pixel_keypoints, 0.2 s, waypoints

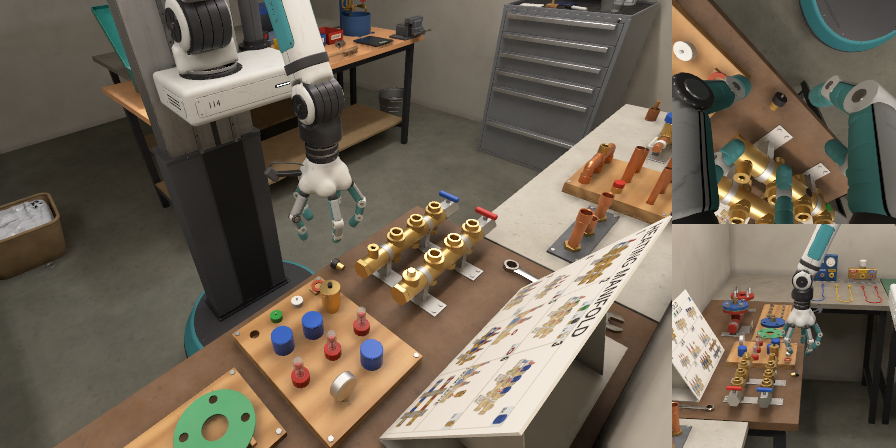R -17 -5 799, 5 79 61, 80 -40 45, 91, tips 0 -59 147, 46 -15 147, 30 41 147, -30 41 147, -47 -15 147. Base. Camera 585, -5 -79 -61

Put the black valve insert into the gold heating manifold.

R487423507472513511509484502t500509500i495501500m497495500r503495500l505502500 B500500500
